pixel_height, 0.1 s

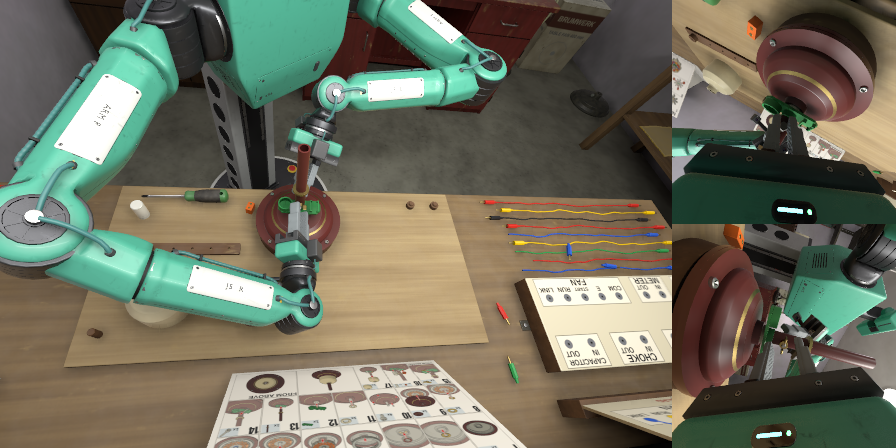R 4 561 346, -5 1 100, -45 -89 -1, 31. L 3 559 405, -23 66 -72, 93 37 4, 11. Base. Camera 694, 13 86 50, 99 -15 0

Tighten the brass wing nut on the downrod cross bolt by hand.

R298212133502500440500 L300189134500500500490 B500500500
